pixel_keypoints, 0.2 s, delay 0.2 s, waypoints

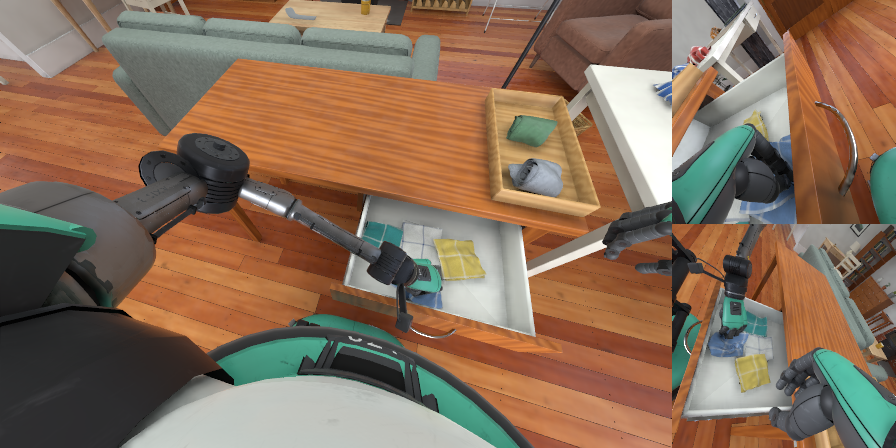R 454 53 344, 7 50 86, -72 -58 39, 23, tips 15 28 124, 21 66 126, 4 66 126, -12 66 121, -27 68 110. L 205 174 577, 3 49 87, -100 6 0, 0, tips 9 -42 124, 18 -44 123, 4 -51 127, -13 -47 122, -28 -49 109. Base. Head 15 54. Camera 1276, -3 -48 -87

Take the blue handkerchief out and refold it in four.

R887489501812565498774535503t500499500i500501500m500500500r500501501l499499500 L594580495575599496583598496t508479491i501509496m501508496r500500500l500500500 B500500500 E496501
